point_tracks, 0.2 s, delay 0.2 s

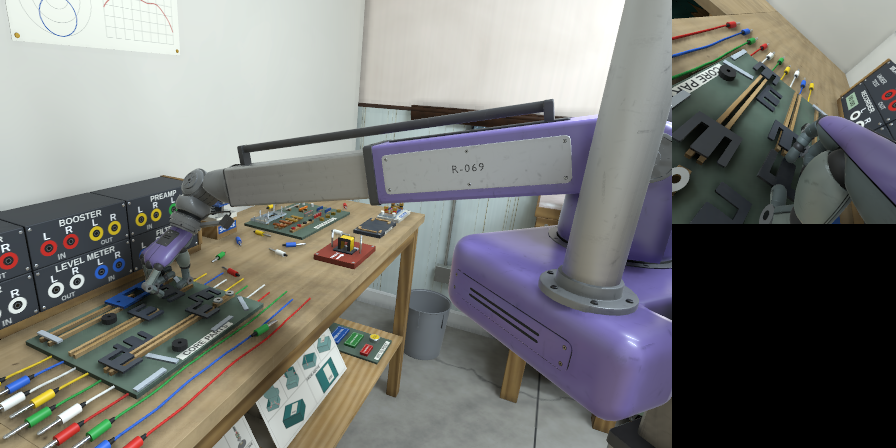R -340 144 888, -5 95 32, -54 25 -81, 12, tips 18 25 104, 17 70 105, 6 33 79, -8 30 72, -17 31 63. Base. Camera 466, 5 -95 -32
0: (164.3, 238.6, 0.849)
1: (175.3, 290.5, 0.901)
2: (162.2, 296.4, 0.875)
3: (0.018, 0.025, 0.104)
4: (0.017, 0.070, 0.105)
5: (0.006, 0.033, 0.079)
6: (-0.008, 0.030, 0.072)
7: (-0.017, 0.031, 0.063)
base: (0.000, 0.000, 0.000)

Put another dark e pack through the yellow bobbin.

0: (164.0, 235.2, 0.847)
1: (172.7, 288.5, 0.894)
2: (164.4, 292.2, 0.877)
3: (0.018, 0.033, 0.102)
4: (0.019, 0.061, 0.101)
5: (0.007, 0.032, 0.072)
6: (-0.008, 0.028, 0.065)
7: (-0.016, 0.031, 0.058)
